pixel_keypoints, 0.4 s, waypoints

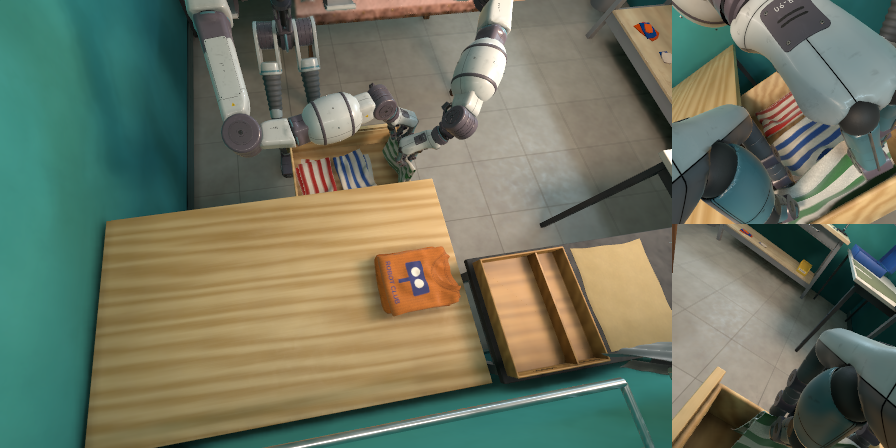R 244 -350 1196, -4 34 94, 99 -14 9, 0, tips 21 43 154, 30 61 155, 6 61 155. L 265 -248 1158, -3 33 94, 99 -14 8, 0, tips 21 -41 154, 29 -62 155, 5 -61 155. Base. Camera 1814, 3 -33 -94

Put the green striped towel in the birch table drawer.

R527370582531393575535391570t502518495i499490496m500495497 L533406584541426571537428576t502483495i500511496m501505497 B500500500
